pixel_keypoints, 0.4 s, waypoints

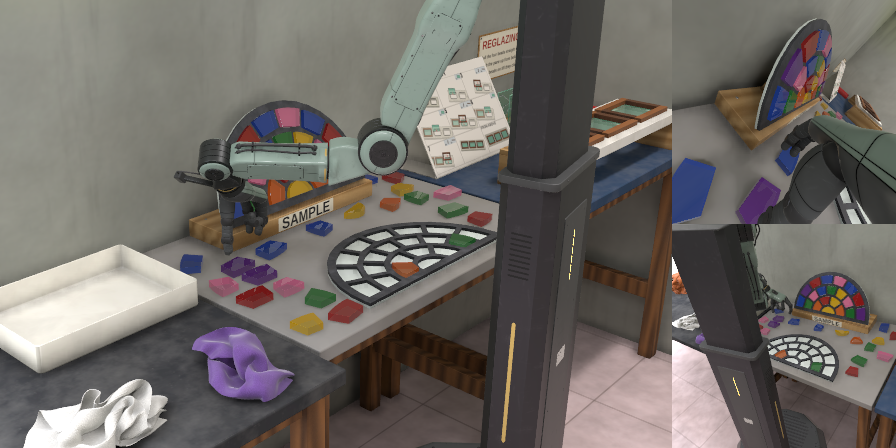R -214 30 2144, 0 91 40, 41 -37 83, 97, tips 19 -2 149, 31 114 150, 8 114 150, -13 48 80. Base. Camera 927, 1 -92 -39

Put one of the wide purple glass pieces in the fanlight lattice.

R397460494385547495414522490t500501500i500500500m500500500r500500500 B500500500
